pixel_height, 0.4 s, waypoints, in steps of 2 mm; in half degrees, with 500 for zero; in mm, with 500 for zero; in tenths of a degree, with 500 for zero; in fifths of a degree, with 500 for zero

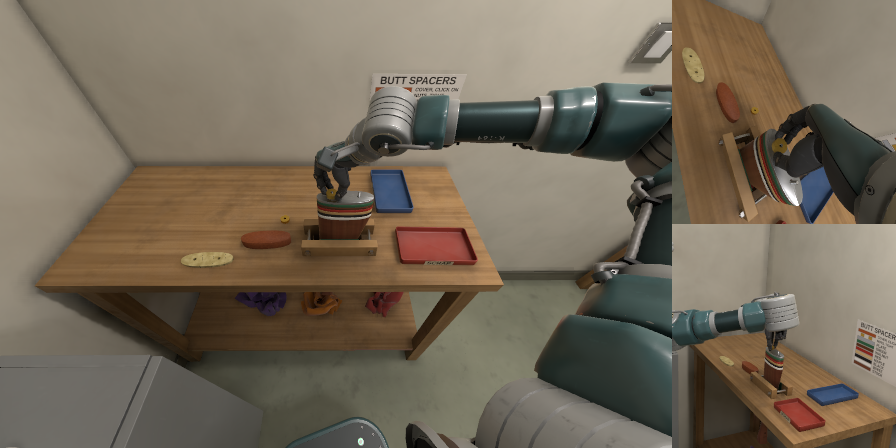R -6 366 420, -1 100 2, -66 -3 75, 18, tips 14 30 123, 24 63 125, 6 63 124, -10 40 63, -21 40 57. Base. Head -18 48. Camera 1366, 0 75 66, 100 -1 0

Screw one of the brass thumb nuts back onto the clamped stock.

R331191499498568501485t503510498i499492498m500496499r500500495l500501497 B500500500 E500500
